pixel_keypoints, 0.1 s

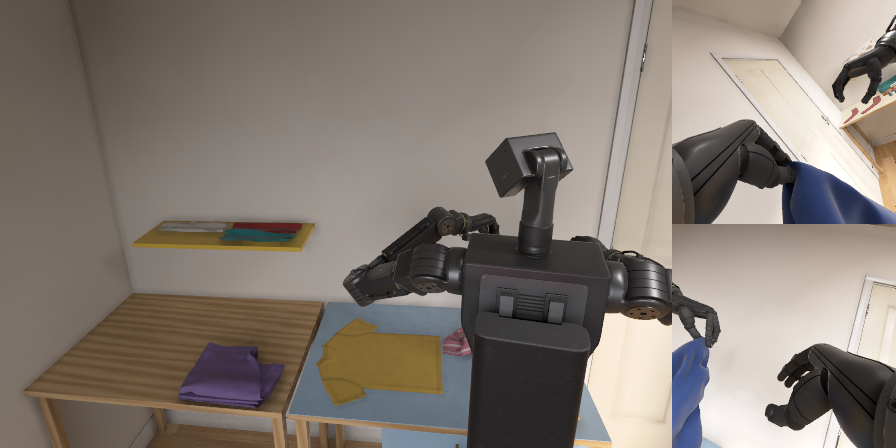R 666 86 1385, -36 34 87, 9 -91 40, 31, tips 13 18 104, 18 61 105, 3 61 106, -11 61 102, -23 63 92. L 487 42 1483, 61 66 44, -71 71 -7, 0, tips 12 -31 106, 16 -42 105, 5 -42 107, -10 -38 103, -23 -40 92. Base. Camera 1906, -5 -93 -36

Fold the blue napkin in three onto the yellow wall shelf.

R767524500732558499730529501t500500500i500501500r500500500l500500500 L636481502653527497660517495t503479493i501510496m499508496r500499500l500500500 B500500500
